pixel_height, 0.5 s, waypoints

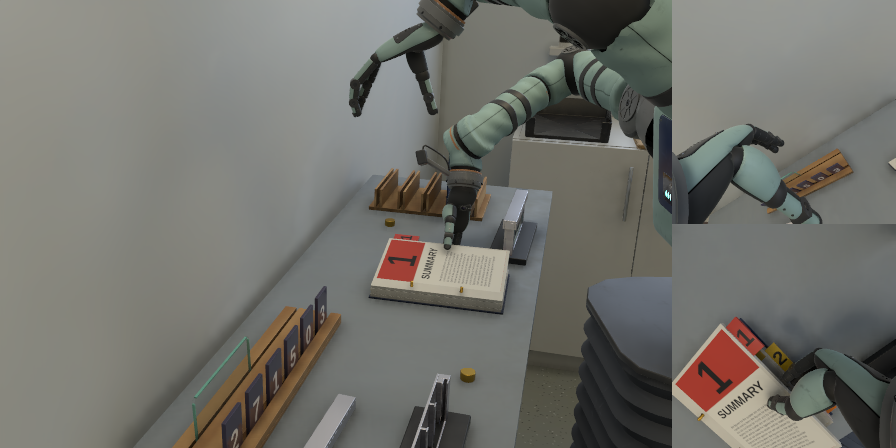R 197 524 1270, -24 41 -88, 13 91 39, 6, tips 13 30 104, 18 48 106, 5 49 105. L 79 228 1041, 0 100 0, 100 0 -3, 81, tips 13 10 103, 18 -89 104, 3 -90 105. Base. Camera 571, 0 35 94, 100 -1 0

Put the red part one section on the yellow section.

R448236053501500500520t500491500i499512498m498510500 L394106343500500500500 B500500500
